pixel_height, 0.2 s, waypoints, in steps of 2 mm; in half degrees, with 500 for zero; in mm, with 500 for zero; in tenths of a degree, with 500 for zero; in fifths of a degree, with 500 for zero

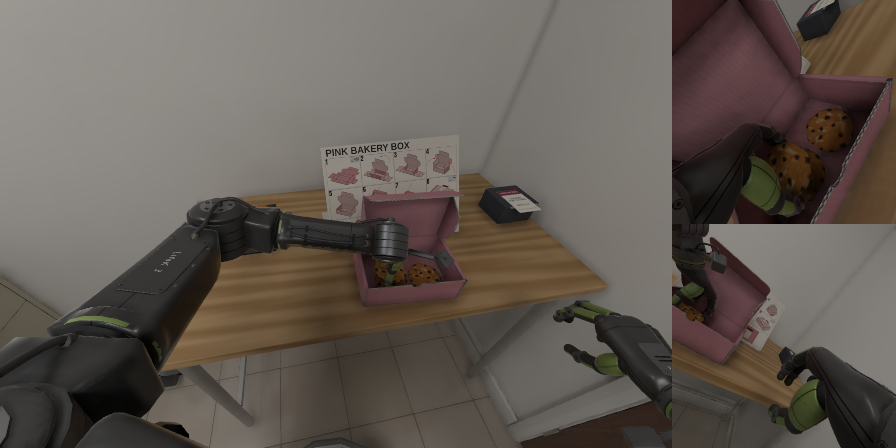R 413 441 198, 2 84 53, 3 -53 84, 35, tips 15 22 124, 24 72 125, 7 71 125, -10 40 67, -21 39 60. L 142 521 402, -1 100 -1, -34 -1 -94, 77, tips 15 -2 125, 24 -94 125, 7 -94 125, -10 -43 56, -22 -42 51. Base. Head 17 42. Camera 1427, 0 67 74, 100 0 0

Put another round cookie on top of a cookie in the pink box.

R568333493500500500499t500500500i500500500m500500500r500500500l501500500 L389272444500499499480t500492500i500504500m500504500r500500500l501501501 B500500500
